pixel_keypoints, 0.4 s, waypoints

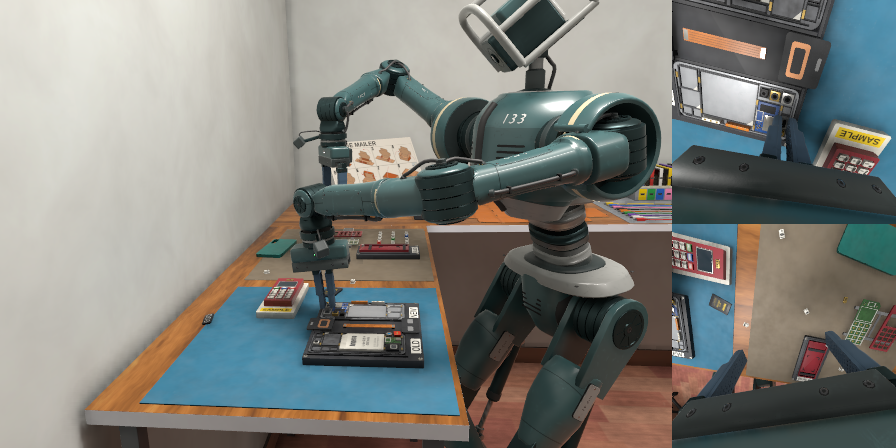R -4 -77 1302, 3 97 23, -31 -21 93, 110. L -18 157 1040, 13 97 21, -98 10 15, 8. Base. Camera 429, -4 -97 -23

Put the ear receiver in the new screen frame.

R496383500 L482530500483615501498614500 B500500500
